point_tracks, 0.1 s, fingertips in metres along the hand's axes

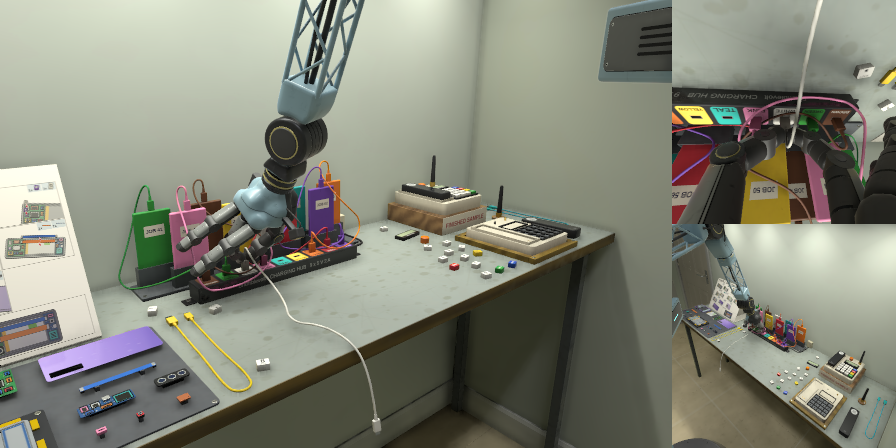R -176 57 977, -40 73 56, -74 11 -67, 0, tips 0 -10 176, 30 124 157, 0 14 178, -30 126 155. Base. Camera 1231, 0 -96 -29
0: (266.0, 206.5, 0.910)
1: (251.2, 250.8, 0.984)
2: (242.4, 252.3, 0.970)
3 thumb: (0.000, -0.010, 0.176)
4 index: (0.030, 0.124, 0.157)
5 middle: (0.000, 0.014, 0.178)
6 ring: (-0.030, 0.126, 0.155)
base: (0.000, 0.000, 0.000)

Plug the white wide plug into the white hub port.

0: (265.7, 209.9, 0.913)
1: (251.2, 254.2, 0.986)
2: (242.6, 255.7, 0.972)
3 thumb: (0.000, -0.006, 0.175)
4 index: (0.030, 0.125, 0.157)
5 middle: (0.000, 0.005, 0.176)
6 ring: (-0.030, 0.126, 0.156)
